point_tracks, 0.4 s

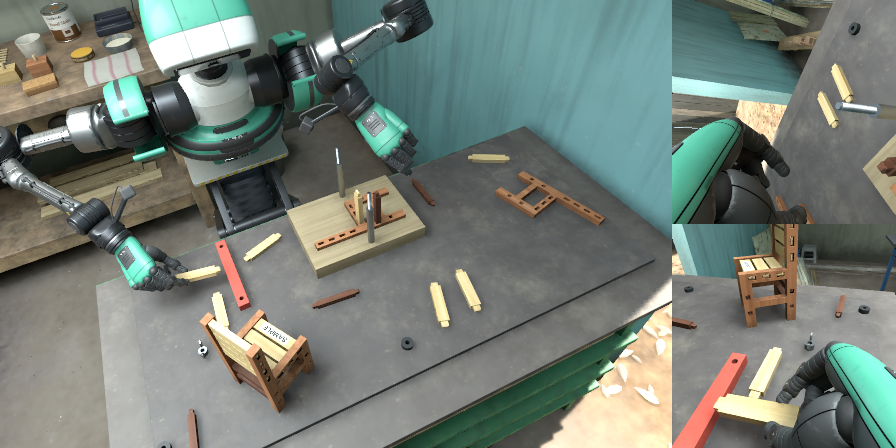R -330 111 988, 66 37 65, 35 63 -70, 8, tips 16 31 124, 15 64 125, 6 44 68, -10 40 60, -21 40 55. L 134 -123 935, 57 38 73, -37 -67 64, 19, tips 15 -24 124, 15 -70 125, 7 -45 72, -10 -39 65, -22 -39 59. Base. Camera 843, -9 -67 -74
0: (128.4, 257.0, 0.910)
1: (181.1, 270.2, 0.998)
2: (182.5, 279.2, 0.978)
3: (0.016, 0.031, 0.124)
4: (0.015, 0.064, 0.125)
5: (0.006, 0.044, 0.068)
6: (-0.010, 0.040, 0.060)
7: (-0.021, 0.040, 0.055)
10: (370.5, 131.7, 0.848)
11: (396.5, 157.1, 0.948)
12: (405.4, 168.2, 0.923)
13: (0.015, -0.024, 0.124)
14: (0.015, -0.070, 0.125)
15: (0.007, -0.045, 0.072)
16: (-0.010, -0.039, 0.065)
17: (-0.022, -0.039, 0.059)
base: (0.000, 0.000, 0.000)

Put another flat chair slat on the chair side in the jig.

0: (174.3, 221.8, 0.869)
1: (208.0, 249.8, 0.968)
2: (212.9, 254.1, 0.956)
3: (0.016, 0.039, 0.122)
4: (0.016, 0.055, 0.123)
5: (0.006, 0.044, 0.064)
6: (-0.010, 0.041, 0.057)
7: (-0.021, 0.040, 0.052)
10: (381.5, 128.6, 0.845)
11: (403.6, 156.9, 0.946)
12: (412.6, 167.9, 0.921)
14: (0.015, -0.069, 0.125)
15: (0.007, -0.044, 0.073)
16: (-0.010, -0.040, 0.066)
17: (-0.021, -0.039, 0.059)
